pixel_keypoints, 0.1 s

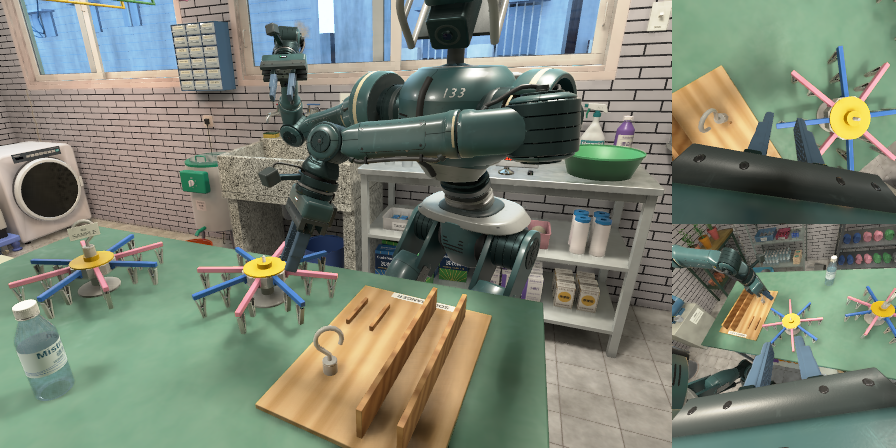R -130 -308 978, -2 86 -50, -100 2 6, 30. L -79 61 705, -34 91 24, -29 -35 89, 30. Base. Camera 462, -4 -93 -37

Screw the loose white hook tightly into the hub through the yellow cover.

R449257500 L479465425463559444467580438 B500500500
